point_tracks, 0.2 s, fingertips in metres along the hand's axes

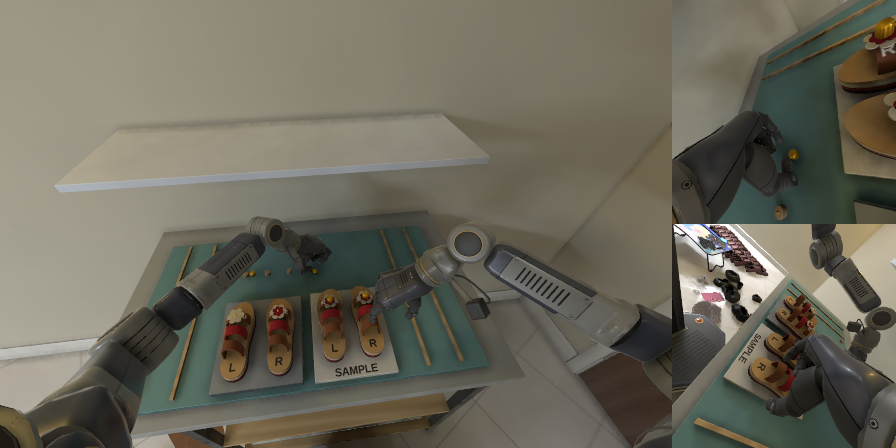R 119 200 564, 0 73 68, -99 8 -8, 43, tips 15 7 125, 15 87 125, 7 43 74, -10 40 66, -22 39 59. L -64 130 789, 0 73 68, -80 41 -44, 14, tips 18 -26 107, 17 -67 108, 6 -44 74, -10 -41 66, -21 -39 60. Base. Camera 669, 0 -73 -68
0: (399.6, 284.2, 0.482)
1: (404.5, 314.4, 0.567)
2: (376.1, 317.7, 0.561)
3 thumb: (0.015, 0.007, 0.125)
4 index: (0.015, 0.087, 0.125)
5 middle: (0.007, 0.043, 0.074)
6 ring: (-0.010, 0.040, 0.066)
7 little: (-0.022, 0.039, 0.059)
10: (311.4, 238.6, 0.707)
11: (308.9, 268.9, 0.781)
12: (318.4, 263.4, 0.796)
13 thumb: (0.018, -0.026, 0.107)
14 index: (0.017, -0.067, 0.108)
15 middle: (0.006, -0.044, 0.074)
16 ring: (-0.010, -0.041, 0.066)
17 little: (-0.021, -0.039, 0.060)
base: (0.000, 0.000, 0.000)

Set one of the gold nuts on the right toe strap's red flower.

0: (399.6, 284.1, 0.482)
1: (404.5, 314.4, 0.567)
2: (376.2, 317.6, 0.561)
7 little: (-0.021, 0.039, 0.059)
10: (311.6, 241.1, 0.712)
11: (309.2, 270.9, 0.786)
12: (318.6, 265.4, 0.801)
14 index: (0.017, -0.068, 0.108)
16 ring: (-0.010, -0.040, 0.065)
